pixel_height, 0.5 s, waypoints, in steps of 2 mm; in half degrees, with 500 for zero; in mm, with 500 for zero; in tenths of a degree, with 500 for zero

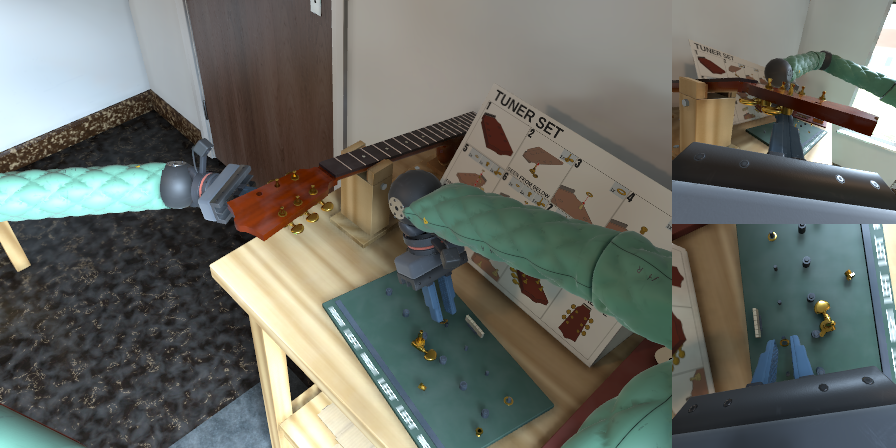R 173 859 645, 25 89 -38, -83 0 -56, 19. L -113 746 797, 90 -17 -39, -40 0 -92, 0. Base. Camera 1719, -1 71 70, 100 1 0

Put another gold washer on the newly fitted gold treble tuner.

R443316423500500500501 L273198488499500498500 B500500500
